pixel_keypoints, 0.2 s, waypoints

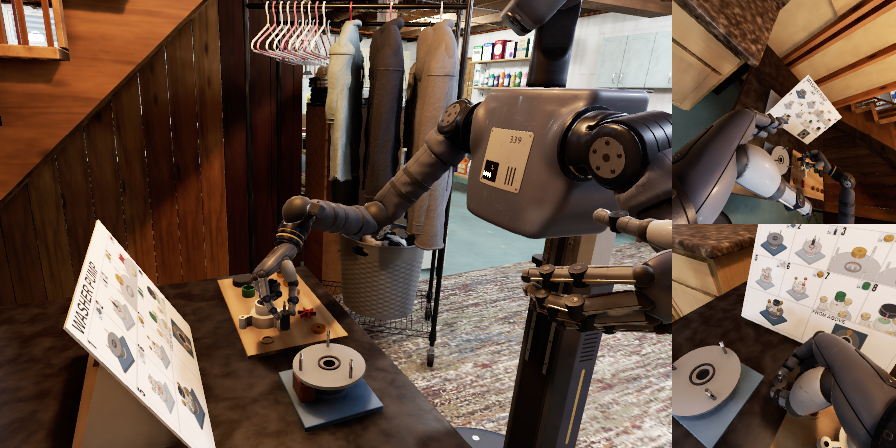R -101 169 837, 29 94 -18, -81 14 -56, 6, tips 15 32 124, 15 61 125, 6 44 67, -10 40 59, -21 40 53. L 231 23 423, -50 -16 85, 77 -52 36, 96, tips 15 12 123, 21 -106 124, 4 -106 125, -13 -107 122, -28 -104 102. Base. Camera 1281, 3 -96 -29

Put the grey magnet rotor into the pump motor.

R446540449469630446459635449t501514496i502487496m500500498r500501499l500501499 L875584500766490500698584500t500500500 B500500500
